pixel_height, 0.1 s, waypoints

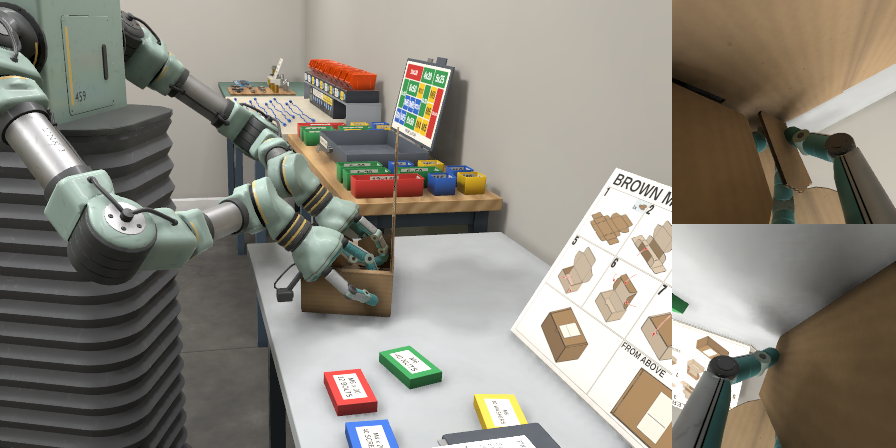R 67 440 1052, 78 62 -3, 11 -8 99, 8, tips 0 -14 146, 8 7 145, -7 8 145. L 95 450 1266, 75 66 -7, 11 -2 99, 0, tips 0 9 145, 4 -4 145, -6 -4 146. Base. Camera 478, 1 29 96, 100 -2 0

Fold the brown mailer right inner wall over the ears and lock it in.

R369299028500500495497t500502499i499497499m498496500 L378261016501500501532t500476483i471519471m531519470 B500500500
